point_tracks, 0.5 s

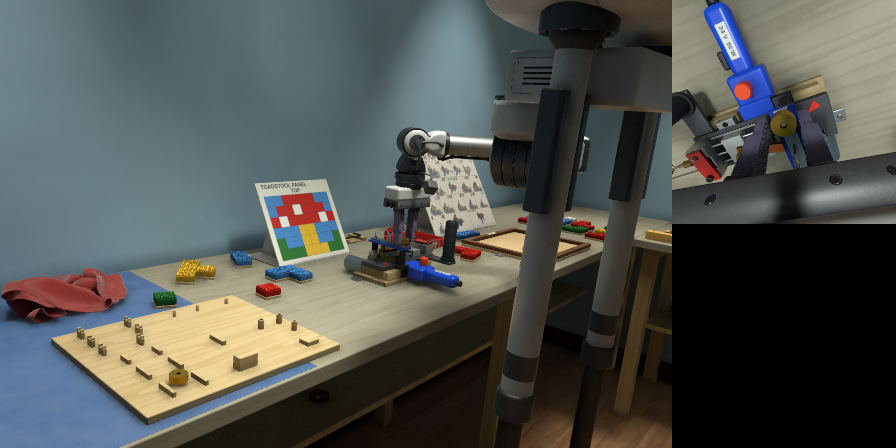R 161 31 1312, -7 98 20, -77 8 -64, 31. Base. Camera 397, 7 -98 -20
0: (407.9, 185.8, 1.288)
1: (410.3, 235.1, 1.328)
2: (395.4, 237.1, 1.296)
base: (0.000, 0.000, 0.000)

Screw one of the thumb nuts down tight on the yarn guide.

0: (407.9, 185.9, 1.288)
1: (405.9, 235.8, 1.319)
2: (400.0, 236.5, 1.306)
